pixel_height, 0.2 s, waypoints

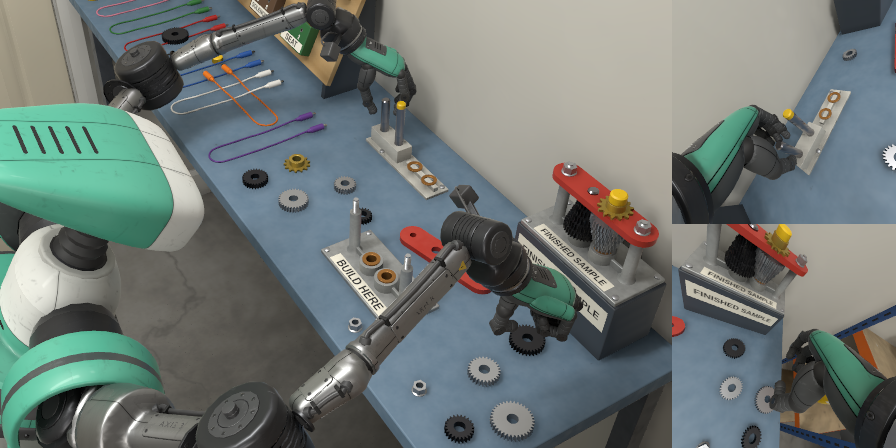R 259 868 750, -1 100 0, 98 1 18, 24, tips 17 20 107, 16 74 107, 6 44 74, -10 40 66, -21 39 60. L 95 915 1320, 6 100 -1, -100 6 5, 29, tips 15 -25 124, 21 -68 126, 4 -70 125, -12 -70 122, -28 -72 109. Base. Camera 1001, 0 67 74, 100 -1 0

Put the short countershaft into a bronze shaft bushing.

R530329133500500500501t500500500i500499501m500500500r500499499l500500499 L384106087500500500495t500497500i500504500m500503500r500504500l500504500 B500500500
